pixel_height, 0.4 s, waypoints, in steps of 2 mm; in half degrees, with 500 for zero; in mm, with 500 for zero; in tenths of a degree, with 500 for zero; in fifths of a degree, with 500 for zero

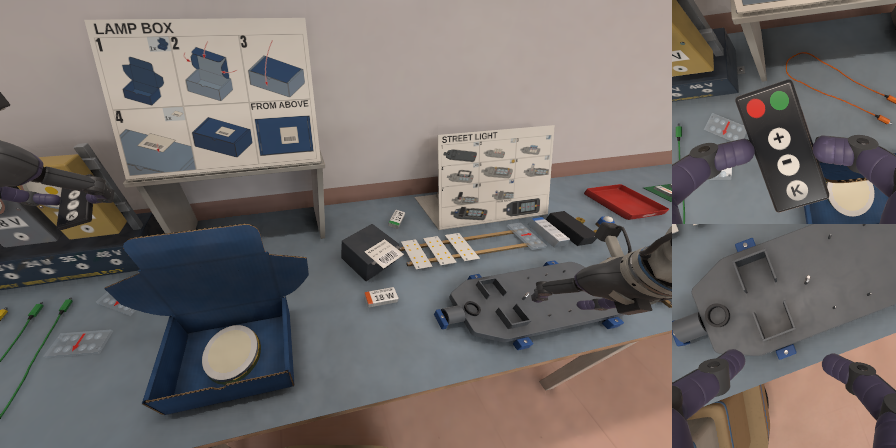R 403 397 244, 7 94 33, 98 0 -20, 56, tips 0 -37 146, 0 36 146. L -376 217 298, -6 82 56, 100 0 10, 38, tips 0 27 130, 0 -27 131. Base. Head 0 41. Camera 1369, 0 66 75, 100 0 0

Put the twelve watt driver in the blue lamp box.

R562300486500500500499t500500500i500500500 L079200576500500500485t500497499i500506498 B507503638
